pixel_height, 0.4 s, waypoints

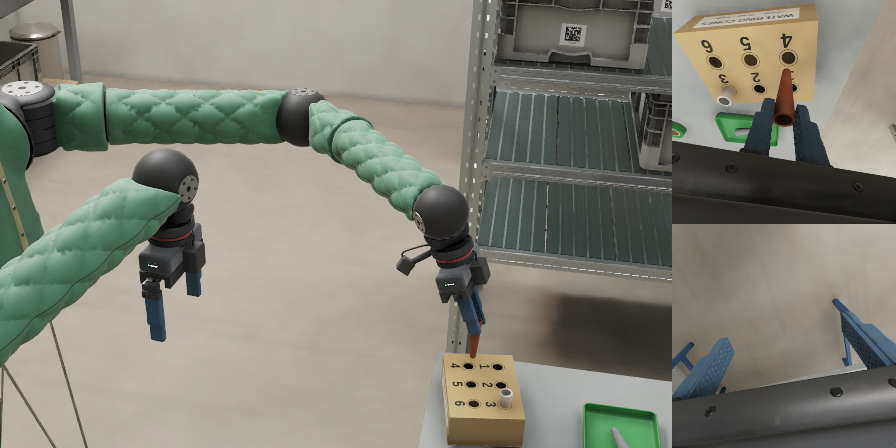R -225 778 1153, 0 100 0, 29 0 96, 110. L 241 909 1314, 33 94 -12, 35 0 94, 21. Camera 1058, 0 48 88, 100 -1 0

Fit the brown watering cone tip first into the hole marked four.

R176309279500500500500 L471327137500500500492
